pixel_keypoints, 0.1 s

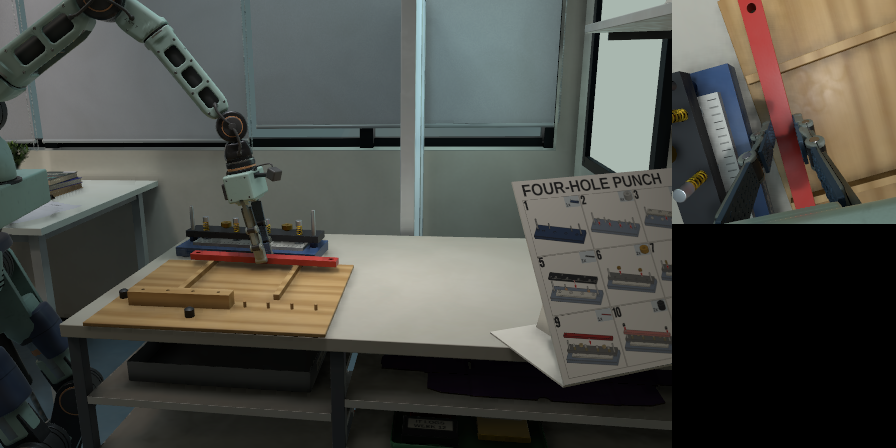R -163 60 1363, 21 96 20, -23 25 -94, 27. Base. Camera 439, -2 -97 -25

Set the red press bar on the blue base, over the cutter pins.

R412442498427518489424521508 B500500500
